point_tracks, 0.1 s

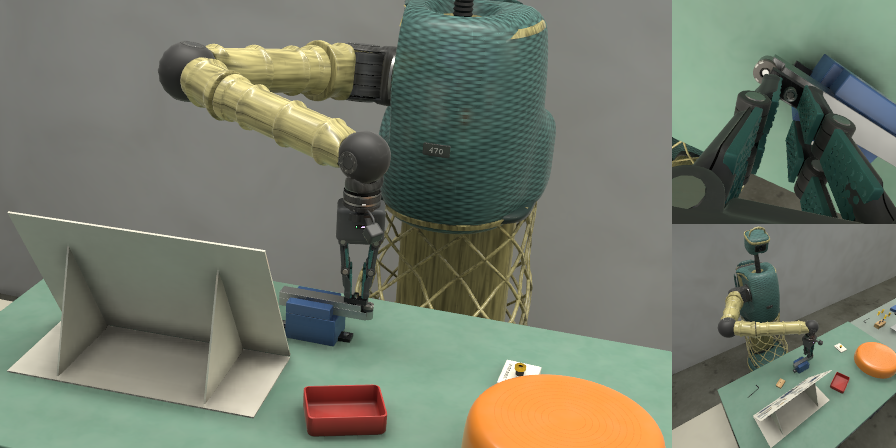R 36 101 1795, -4 92 40, -100 -5 1, 17. Camera 902, 4 -92 -39
0: (359.8, 217.9, 1.747)
1: (366.7, 282.1, 1.795)
2: (345.4, 281.0, 1.795)

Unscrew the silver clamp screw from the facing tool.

0: (363.6, 218.9, 1.745)
1: (369.4, 285.1, 1.786)
2: (350.0, 280.0, 1.800)
